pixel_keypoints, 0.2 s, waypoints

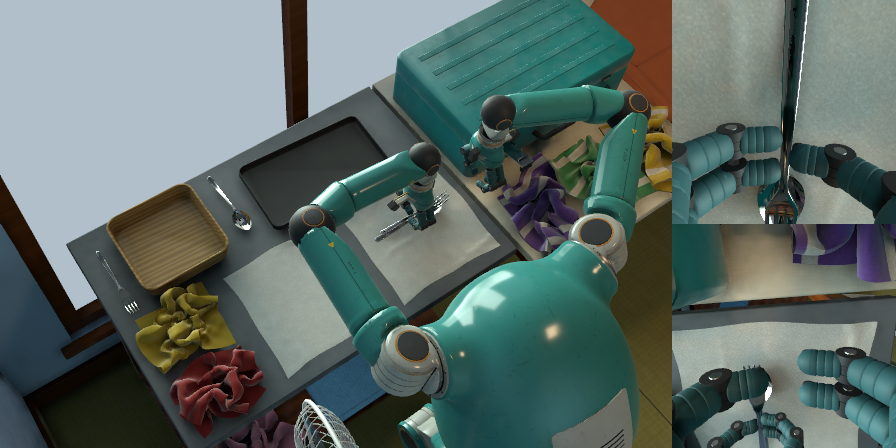R 325 -104 1906, -3 53 85, 55 72 -43, 18, tips 0 -18 129, 12 17 131, -12 17 130. L 181 -16 1966, -3 52 86, -55 -72 42, 3, tips 0 11 129, 12 -9 130, -12 -9 130. Base. Camera 2466, 2 -52 -85

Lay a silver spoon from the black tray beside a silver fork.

R650383500635422500645439500t500500500i500500500m500499500 L581449503573487502577494503t500495497i500503498m500505497 B499500500
